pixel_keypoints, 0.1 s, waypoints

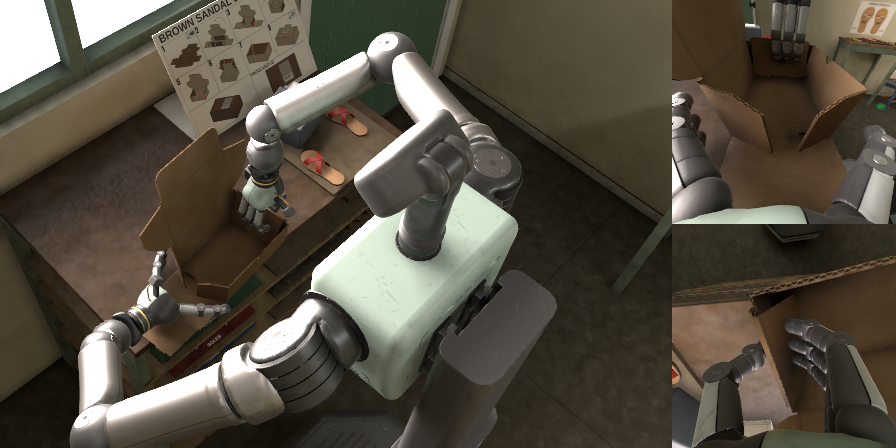R -166 -14 1771, -9 57 81, -70 55 -46, 18, tips 0 -22 144, 23 10 145, 0 13 144, -23 16 145. L -306 121 1687, 61 -47 64, 76 56 -32, 126, tips 0 98 129, 23 -97 132, 0 -97 132, -23 -97 132. Base. Camera 2348, 8 -58 -81

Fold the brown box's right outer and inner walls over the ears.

R428444501431487499423495503t500520491i500492497m500494498r500489496 L325626499389606502339553499t500501500i500499500m500500500r500500500 B500501500
